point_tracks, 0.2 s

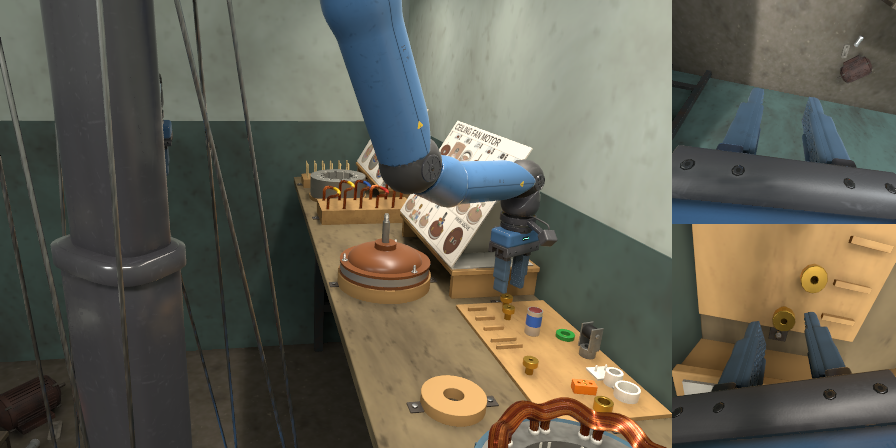R 360 123 1097, -2 95 32, -86 15 -50, 40. L -450 -136 1312, -7 84 55, -98 4 -19, 40. Base. Camera 515, 2 -95 -32
0: (515.4, 227.9, 1.058)
1: (517.8, 279.4, 1.112)
2: (497.8, 285.3, 1.082)
10: (148.6, 123.2, 1.247)
11: (141.7, 168.6, 1.307)
12: (166.9, 168.2, 1.318)
base: (0.000, 0.000, 0.000)

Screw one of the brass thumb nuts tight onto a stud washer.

0: (515.4, 227.8, 1.059)
1: (517.7, 279.3, 1.112)
2: (497.8, 285.2, 1.083)
10: (148.8, 123.2, 1.247)
11: (141.8, 168.6, 1.307)
12: (167.0, 168.2, 1.318)
